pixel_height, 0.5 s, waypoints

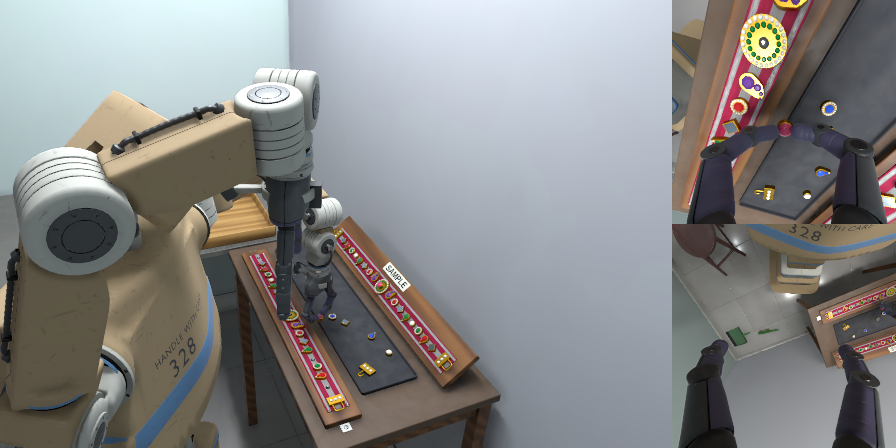R -52 407 594, 0 100 0, 4 0 100, 126, tips 0 -74 146, 0 74 147. L -26 898 1107, 1 100 0, 61 -1 79, 12, tips 0 16 130, 0 -13 131. Base. Camera 947, 1 49 87, 100 -2 0

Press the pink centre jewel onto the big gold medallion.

R290273540500500500500 L289308045500500501488t500491494i500514492 B500500500
